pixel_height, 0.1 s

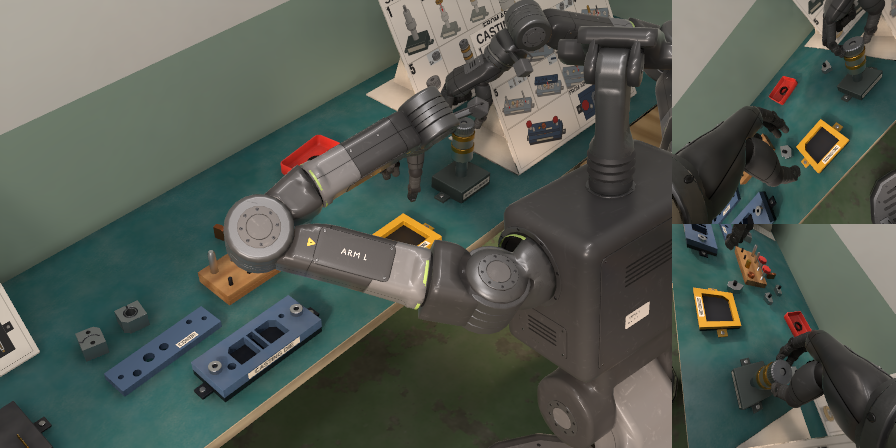R 200 956 1398, 0 100 0, -100 0 3, 32, tips 14 23 124, 26 70 125, 6 70 125, -10 42 56, -22 42 51. L 67 916 1171, 0 100 0, 44 0 -90, 55, tips 15 -12 125, 24 -82 126, 6 -82 125, -10 -40 66, -21 -39 60. Base. Camera 1108, -3 65 76, 100 5 0

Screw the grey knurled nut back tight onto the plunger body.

R463122152500551500485t506544480i495474491m500479492r500500500l500500500 L400181192500500500501t500500500i500501500m500500500r500500500l500500500 B500500500
